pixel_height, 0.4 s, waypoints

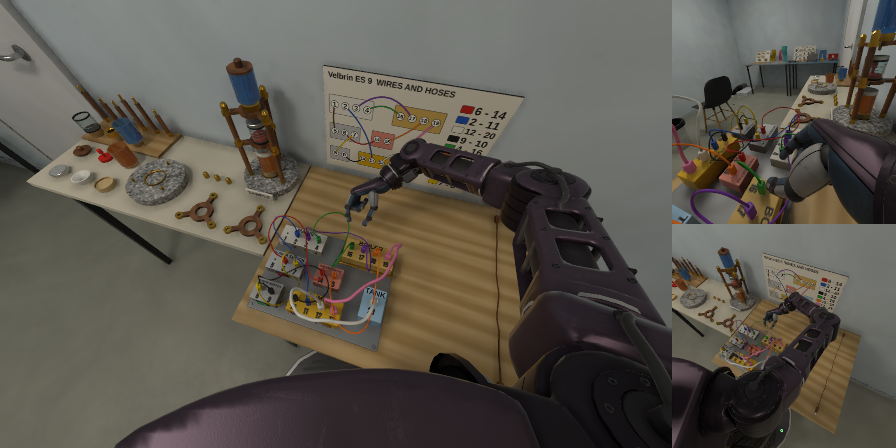R 52 509 339, -21 72 -66, -95 0 31, 15, tips 12 20 104, 13 59 105, 6 36 62, -8 34 56, -18 33 50. Base. Head -5 57. Camera 648, 0 84 54, 100 0 0

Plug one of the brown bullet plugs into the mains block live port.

R360205184536500489501t500500500i500500500m500500500r500500500l500500500 B500500500 E499500
